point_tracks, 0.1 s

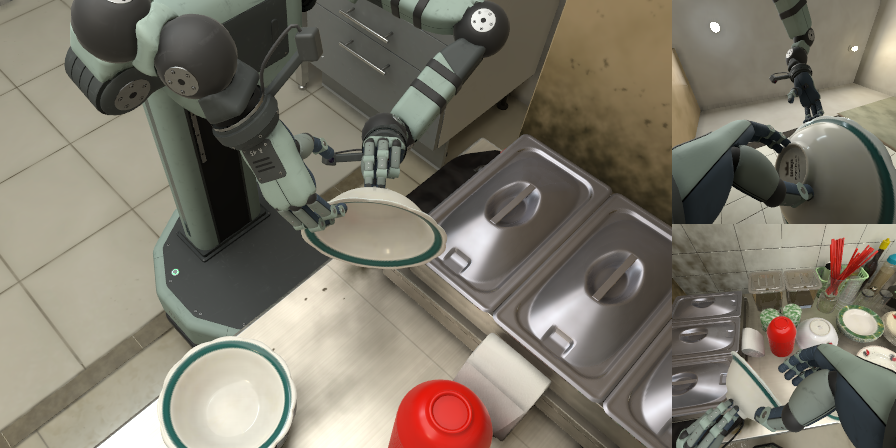R -6 -46 666, 50 3 87, 17 98 -13, 49, tips 13 8 104, 17 70 105, 3 70 105, -11 71 103. L 49 -37 802, -8 86 -50, 1 50 87, 52, tips 12 -7 105, 20 -71 106, 5 -73 105, -8 -37 47. Camera 884, 1 -58 -82
0: (262.8, 168.4, 0.562)
1: (324.5, 149.0, 0.670)
2: (335.2, 211.6, 0.662)
3: (0.013, 0.008, 0.104)
4: (0.017, 0.070, 0.105)
5: (0.003, 0.070, 0.105)
6: (-0.011, 0.071, 0.103)
10: (376.6, 122.1, 0.862)
11: (371.4, 209.1, 0.834)
12: (373.8, 178.9, 0.771)
13: (0.012, -0.007, 0.105)
14: (0.020, -0.071, 0.106)
15: (0.005, -0.073, 0.105)
16: (-0.008, -0.037, 0.047)

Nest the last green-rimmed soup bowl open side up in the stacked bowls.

0: (264.5, 168.8, 0.564)
1: (326.0, 150.8, 0.672)
2: (336.4, 210.5, 0.663)
3: (0.013, 0.011, 0.104)
4: (0.017, 0.068, 0.105)
5: (0.003, 0.068, 0.105)
6: (-0.011, 0.069, 0.103)
10: (376.7, 121.8, 0.862)
11: (371.7, 206.0, 0.827)
12: (373.7, 181.7, 0.777)
13: (0.013, -0.035, 0.100)
14: (0.019, -0.059, 0.105)
15: (0.005, -0.059, 0.103)
16: (-0.008, -0.037, 0.046)
